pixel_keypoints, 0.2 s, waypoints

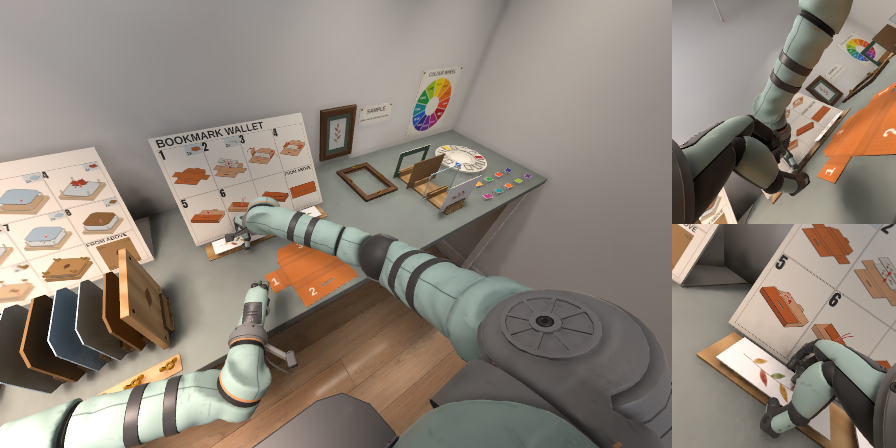R -283 48 722, -30 73 61, -53 -66 53, 30, tips 13 10 91, 13 68 92, 5 37 63. L -163 150 553, -13 -3 99, 3 100 4, 3, tips 16 -13 104, 16 -27 66, 5 -30 61. Base. Camera 578, 6 -69 -72

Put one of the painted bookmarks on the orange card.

R407476501407529504403516497t500501501i500497500m500500497 L418627500428602500428591501t500500500i500500500m500501500 B500500500
